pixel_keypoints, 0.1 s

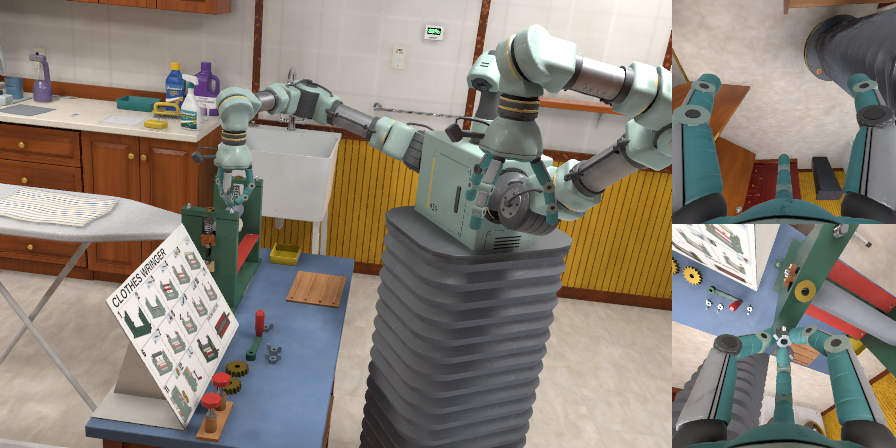R -261 -59 1617, -8 93 35, 17 -33 93, 12, tips 0 -15 145, 13 7 145, -11 6 144. L 261 -23 1023, -8 93 35, -37 -36 86, 142, tips 0 82 147, 71 -41 147, -71 -41 147. Base. Camera 840, 9 -93 -35

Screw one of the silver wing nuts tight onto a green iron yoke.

R398396501395467504397463497t500511495i486490492m511494493 L675367500 B500500500
